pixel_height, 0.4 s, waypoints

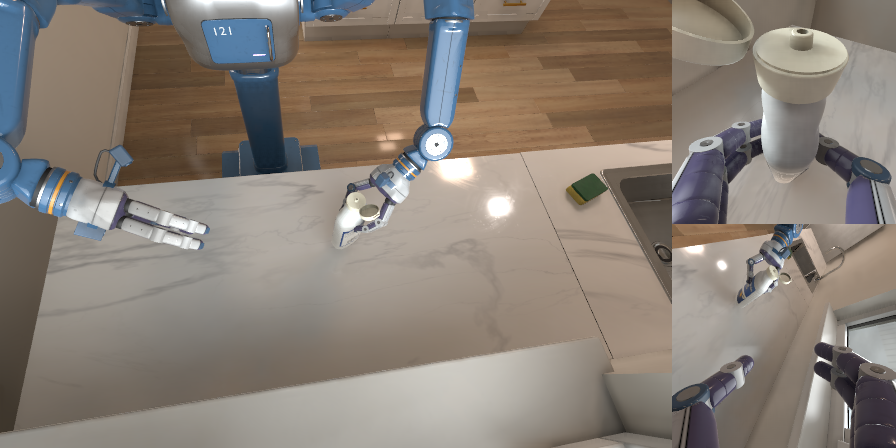R -186 484 206, 84 55 -7, 46 -76 -46, 66, tips 0 -42 145, 12 41 147, -12 41 147. L 93 689 336, -62 62 -48, -61 0 79, 40, tips 0 32 145, 12 -24 146, -12 -24 147. Camera 837, 7 90 42, 100 -7 0

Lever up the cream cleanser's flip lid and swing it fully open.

R189229353500500500501t500500500i500500500m500500500 L396203149501500500485t500483496i500514495m500514495
